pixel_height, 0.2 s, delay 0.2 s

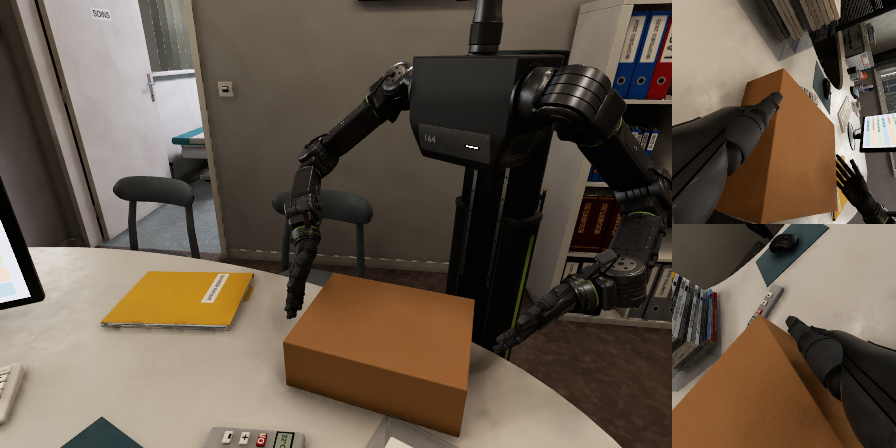R -27 420 647, 69 28 -66, -69 53 -50, 25, tips 47 87 63, 23 121 81, 3 128 86, -15 122 82, -34 104 71. L 284 390 563, -89 -8 45, 41 -59 69, 24, tips 47 -87 63, 22 -118 85, 3 -129 85, -15 -122 82, -33 -101 75. Camera 545, 0 40 91, 100 1 0

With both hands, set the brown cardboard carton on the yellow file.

R335306081500500500501t500500500i500501499m500500500r500500500l500501499 L481312112500500499501t501500500i501498497m500500500r500500500l500498497
